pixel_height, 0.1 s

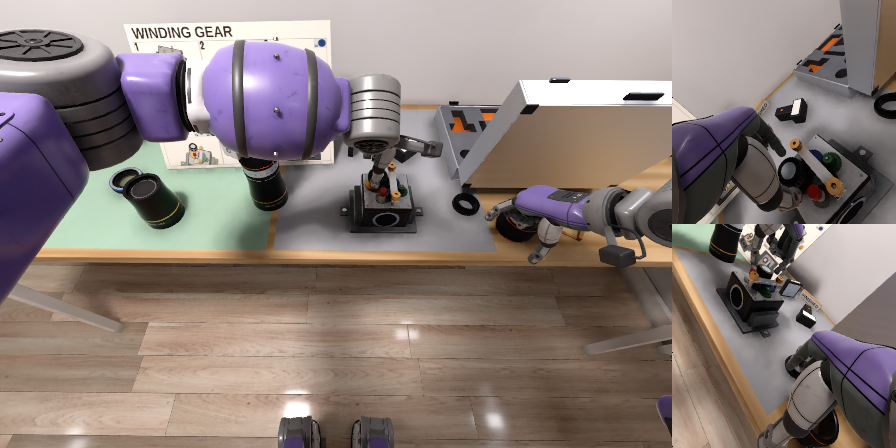R 320 441 260, 0 100 0, -49 1 87, 59, tips 15 -4 124, 15 97 125, 7 43 74, -10 40 66. L 83 402 383, 0 100 0, -27 0 -96, 29, tips 15 -17 124, 15 -77 125, 6 -43 74, -10 -40 66. Base. Head 0 57. Camera 524, 0 84 54, 100 0 0

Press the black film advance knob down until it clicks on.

R511235083500500500501t500500500m500500500r500500500 L373161147500502500501t500500500i500500500m500500500r500500500 B500500500 E500500
